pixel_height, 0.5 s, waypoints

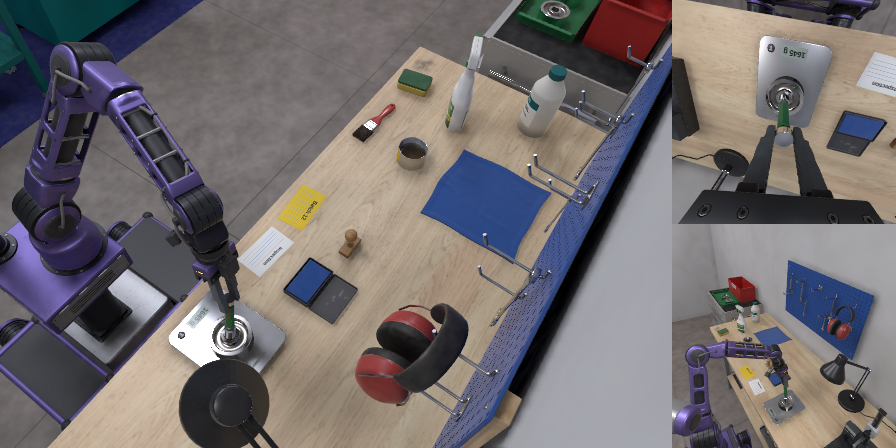R -182 988 448, 10 96 -24, 49 16 86, 25. Camera 1174, 3 84 54, 100 -3 0

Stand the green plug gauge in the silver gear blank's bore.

R222309183516500492475
